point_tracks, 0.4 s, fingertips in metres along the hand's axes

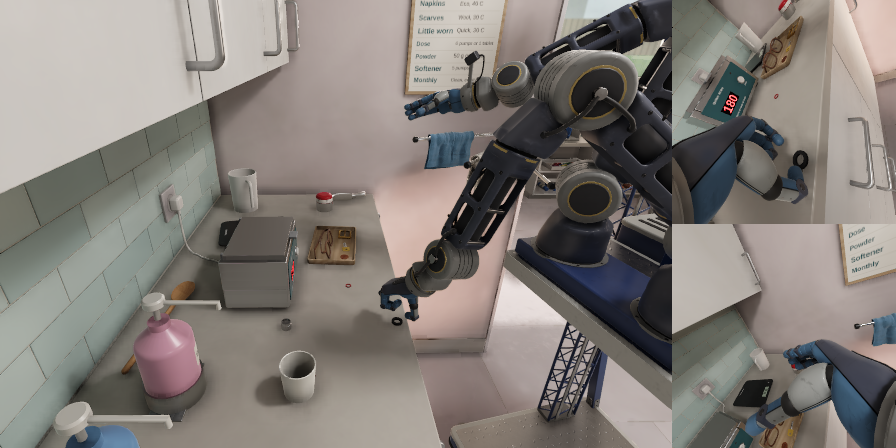R 188 -273 890, -93 37 6, -8 -36 93, 81, tips 13 -10 103, 18 89 104, 3 90 105, -11 90 102. L 136 197 818, 1 90 44, 74 29 -60, 22, tips 14 -15 91, 14 -63 91, 5 -37 62, -8 -34 56. Camera 562, 0 -90 -44
0: (460.5, 89.5, 0.883)
1: (419.3, 110.8, 0.844)
2: (407.7, 107.7, 0.937)
3 thumb: (0.013, -0.010, 0.103)
4 index: (0.018, 0.089, 0.104)
5 middle: (0.003, 0.090, 0.105)
6 ring: (-0.011, 0.090, 0.102)
10: (400.7, 266.4, 0.765)
11: (405.0, 316.7, 0.805)
12: (388.8, 308.3, 0.831)
13 thumb: (0.014, -0.015, 0.091)
14 index: (0.014, -0.063, 0.091)
15 middle: (0.005, -0.037, 0.062)
16 ring: (-0.008, -0.034, 0.056)

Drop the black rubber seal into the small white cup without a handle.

0: (460.5, 89.6, 0.883)
1: (419.2, 110.9, 0.844)
2: (407.7, 107.7, 0.937)
10: (400.1, 271.1, 0.769)
11: (404.3, 320.9, 0.809)
12: (388.3, 312.4, 0.834)
14 index: (0.013, -0.063, 0.092)
15 middle: (0.005, -0.037, 0.063)
